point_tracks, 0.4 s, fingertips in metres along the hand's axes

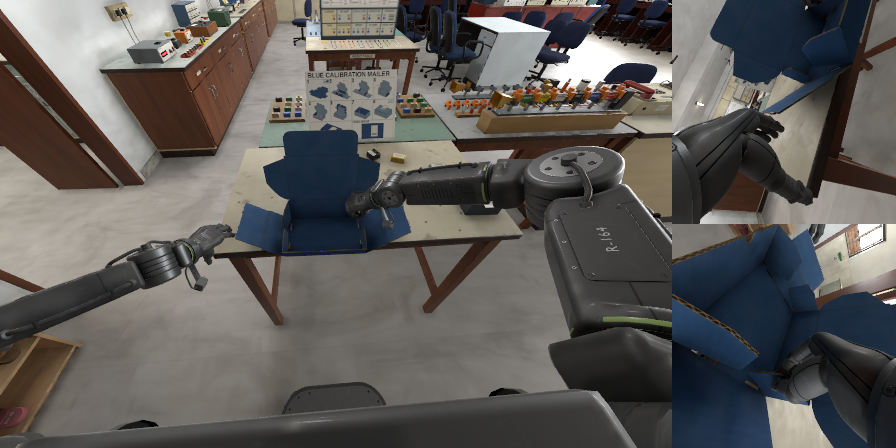R 68 -29 720, 11 31 95, -98 -11 15, 0, tips 14 31 103, 18 41 104, 4 42 105, -10 44 101, -26 38 91. L -325 67 630, -20 32 93, -47 80 -38, 81, tips 13 7 104, 18 -87 105, 3 -86 105, -11 -87 102, -23 -85 87. Base. Head -4 50. Camera 593, 0 -64 -77
0: (355.0, 198.7, 0.607)
1: (359.2, 214.3, 0.719)
2: (353.0, 213.6, 0.722)
3 thumb: (0.014, 0.031, 0.103)
4 index: (0.018, 0.041, 0.104)
5 middle: (0.004, 0.042, 0.105)
6 ring: (-0.010, 0.044, 0.101)
7 little: (-0.026, 0.038, 0.091)
10: (205.0, 234.9, 0.519)
11: (207.3, 262.1, 0.611)
12: (231.2, 232.1, 0.649)
13 thumb: (0.013, 0.007, 0.104)
14 index: (0.018, -0.087, 0.105)
15 middle: (0.003, -0.086, 0.105)
16 ring: (-0.011, -0.087, 0.102)
17 little: (-0.023, -0.085, 0.087)
base: (0.000, 0.000, 0.000)
head: (-0.069, 0.872)

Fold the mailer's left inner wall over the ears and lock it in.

0: (354.3, 203.5, 0.614)
1: (358.7, 219.2, 0.725)
2: (352.6, 218.6, 0.728)
3 thumb: (0.015, 0.050, 0.095)
4 index: (0.017, 0.032, 0.100)
5 middle: (0.004, 0.036, 0.102)
6 ring: (-0.010, 0.042, 0.101)
7 little: (-0.023, 0.039, 0.092)
10: (216.1, 227.3, 0.500)
11: (218.7, 254.5, 0.597)
12: (242.4, 224.0, 0.630)
14 index: (0.018, -0.087, 0.104)
16 ring: (-0.011, -0.087, 0.103)
